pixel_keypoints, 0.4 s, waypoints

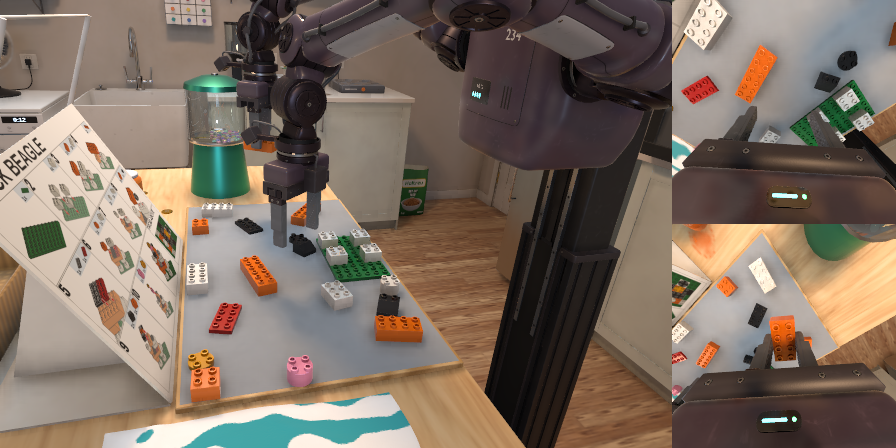R -155 -173 944, -5 91 40, 30 -37 88, 30. L -64 10 748, -4 91 41, 54 -32 78, 76. Base. Camera 410, 5 -91 -41

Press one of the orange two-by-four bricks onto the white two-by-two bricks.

R462314448460409464461404438 L386412432396503448384545423 B500500500
